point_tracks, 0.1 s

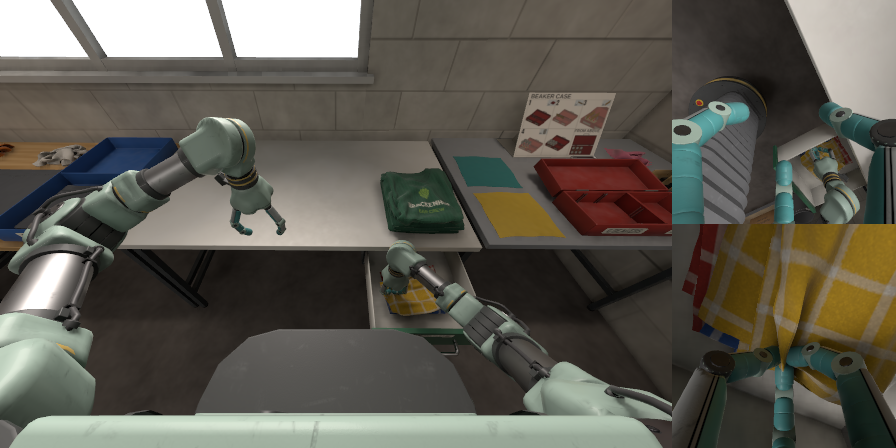R 209 249 846, 6 66 75, 0 75 -66, 3, tips 0 -9 143, 8 5 142, -8 5 142. L -183 -2 581, 3 59 81, 0 -81 59, 73, tips 0 45 147, 39 -22 147, -39 -22 147. Base. Head 0 49. Camera 1507, 0 -66 -75
0: (394.9, 273.4, 0.755)
1: (389.9, 286.1, 0.853)
2: (390.9, 291.9, 0.838)
3: (0.000, -0.009, 0.143)
4: (0.008, 0.005, 0.142)
5: (-0.008, 0.005, 0.142)
10: (248.6, 189.5, 0.484)
11: (267.7, 208.4, 0.609)
12: (260.9, 237.6, 0.554)
13: (0.000, 0.045, 0.147)
14: (0.039, -0.022, 0.147)
15: (-0.039, -0.022, 0.147)
base: (0.000, 0.000, 0.000)
head: (0.000, 0.849)

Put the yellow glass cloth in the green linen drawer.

0: (394.7, 273.1, 0.756)
1: (389.7, 285.9, 0.854)
2: (390.6, 291.4, 0.839)
3: (0.000, -0.009, 0.144)
4: (0.008, 0.004, 0.144)
5: (-0.009, 0.005, 0.144)
10: (248.7, 189.5, 0.484)
11: (267.8, 208.4, 0.609)
12: (260.9, 237.6, 0.554)
15: (-0.039, -0.023, 0.147)
